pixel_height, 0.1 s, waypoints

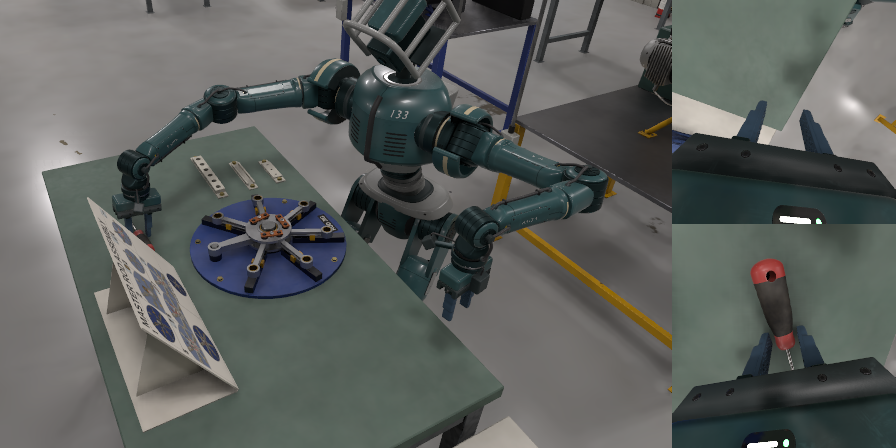R -483 934 1165, -9 99 -5, -83 -10 -55, 36. L 284 815 809, 0 100 0, 74 0 67, 47. Base. Camera 955, 3 60 80, 100 -4 0

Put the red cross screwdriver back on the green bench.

R137228035500500500501 L455307139 B500500500
